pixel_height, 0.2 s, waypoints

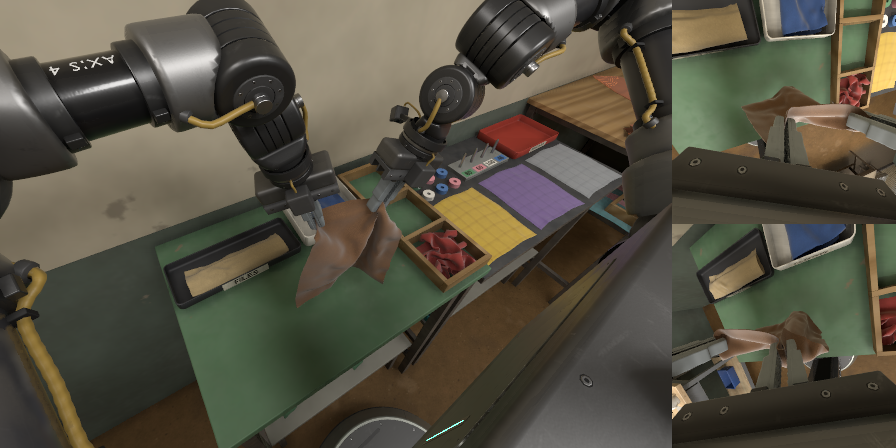R 92 372 393, -37 93 -8, 81 36 46, 9. L -17 373 350, 27 95 14, 94 -29 17, 3. Base. Camera 615, 3 74 67, 100 -5 0

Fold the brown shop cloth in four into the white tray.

R366196263501497500496 L302216260502485501499
